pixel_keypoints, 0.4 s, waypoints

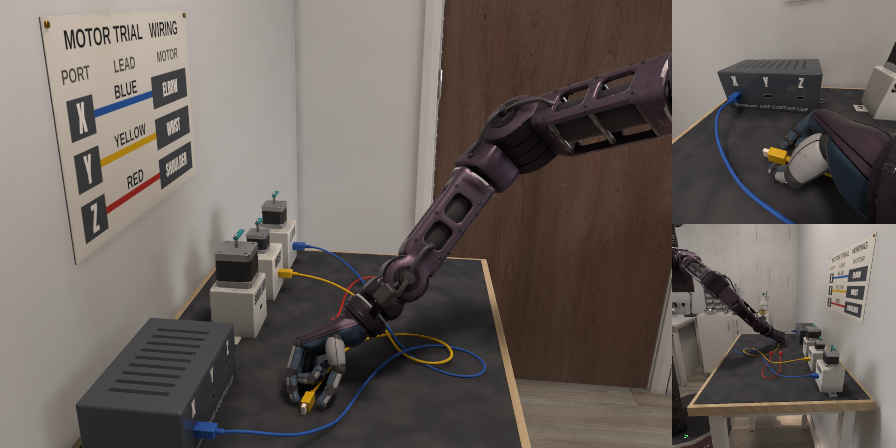R -35 224 811, -17 92 -36, -97 -8 25, 12, tips 13 22 104, 13 57 105, 6 36 63, -8 34 55, -18 33 50. Base. Camera 497, 1 -94 -34

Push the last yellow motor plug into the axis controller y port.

R488622503479756504463752501t500507501i501492500m500500500r500500500l500500500 B500500500
